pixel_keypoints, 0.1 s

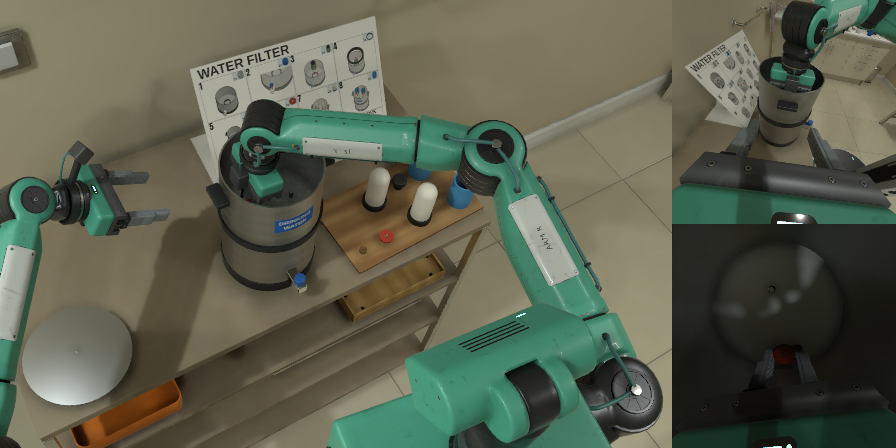R -157 -39 1407, -19 57 80, 51 75 -42, 31. L -305 -46 1243, 71 -8 70, 51 75 -42, 72. Base. Camera 1374, 10 -54 -84

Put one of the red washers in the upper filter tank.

R421411506412466501417478510 L247464500 B500500500
